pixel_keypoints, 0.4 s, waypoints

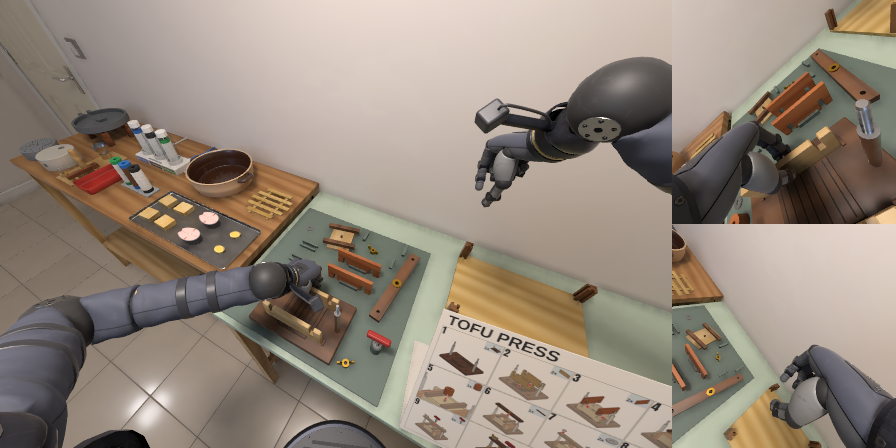R 266 -58 458, 0 69 72, 10 -72 69, 17, tips 15 24 124, 15 69 125, 6 43 74, -10 40 66, -22 39 60. L -68 180 691, 0 68 74, -50 64 -59, 7, tips 15 -34 125, 24 -57 125, 7 -56 126, -10 -43 56, -22 -42 51. Base. Camera 1514, 0 -69 -72

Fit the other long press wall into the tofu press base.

R679355502648459506643443498t500500500i500501500m501500500r499500500l500500500 L474546451473593453481578461t500504500i499495500m500494500r500500501l501500501 B500500500
